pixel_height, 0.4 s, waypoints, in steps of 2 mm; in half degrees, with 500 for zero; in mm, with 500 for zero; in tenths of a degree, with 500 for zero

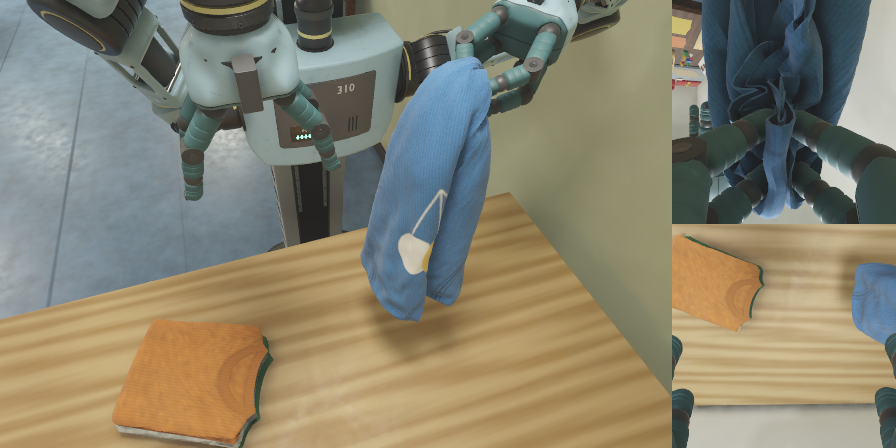R -70 251 266, 0 100 0, 96 0 30, 112, tips 19 -66 131, 19 66 131, -19 66 131, -19 -66 131. L 146 225 337, -63 38 -68, 73 0 -68, 2, tips 18 8 132, 19 -11 132, -19 -10 132, -19 9 133. Base. Camera 1567, 1 80 60, 100 -1 0

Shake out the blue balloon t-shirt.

R266156658500500501500 L477109656499499501498t501470480i500543468m500540468r500458467 B500500500
